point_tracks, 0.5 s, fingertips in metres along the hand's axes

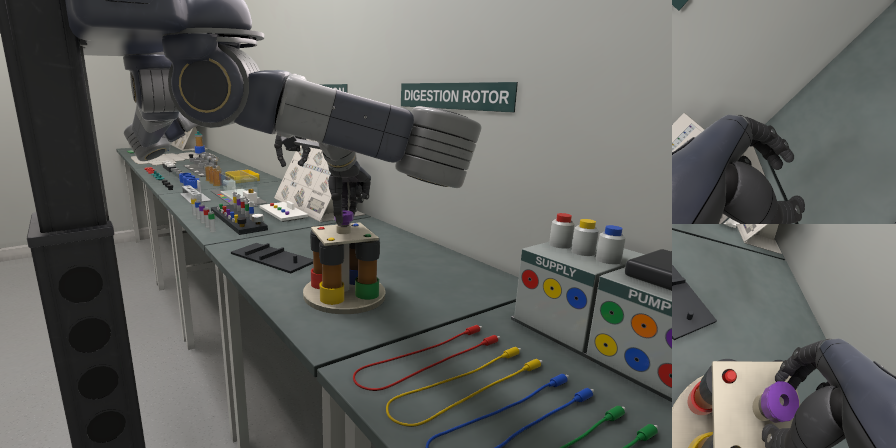R 17 -20 1009, 1 96 27, 33 -26 91, 44, tips 14 17 124, 24 76 125, 6 76 125, -10 41 60, -22 40 54. L -127 -181 1338, 1 96 29, -93 11 -34, 36, tips 15 -21 124, 24 -72 126, 6 -73 125, -10 -40 66, -21 -39 60. Base. Camera 1245, -1 -96 -29
0: (342.3, 159.4, 0.977)
1: (337.9, 217.6, 0.980)
2: (347.1, 210.7, 1.038)
3 thumb: (0.014, 0.017, 0.124)
4 index: (0.024, 0.076, 0.125)
5 middle: (0.006, 0.076, 0.125)
6 ring: (-0.010, 0.041, 0.060)
7 little: (-0.022, 0.040, 0.054)
10: (289.7, 118.7, 1.303)
11: (281.8, 161.5, 1.328)
12: (300.6, 160.2, 1.348)
13 thumb: (0.015, -0.021, 0.124)
14 index: (0.024, -0.072, 0.126)
15 middle: (0.006, -0.073, 0.125)
16 ring: (-0.010, -0.040, 0.066)
17 little: (-0.021, -0.039, 0.060)
base: (0.000, 0.000, 0.000)

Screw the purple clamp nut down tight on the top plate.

0: (342.7, 159.0, 0.976)
1: (350.4, 217.0, 0.983)
2: (336.3, 210.2, 1.038)
5 middle: (0.006, 0.077, 0.125)
6 ring: (-0.010, 0.040, 0.065)
7 little: (-0.021, 0.040, 0.058)
10: (289.7, 118.9, 1.305)
11: (281.8, 161.7, 1.330)
12: (300.5, 160.4, 1.349)
16 ring: (-0.010, -0.041, 0.065)
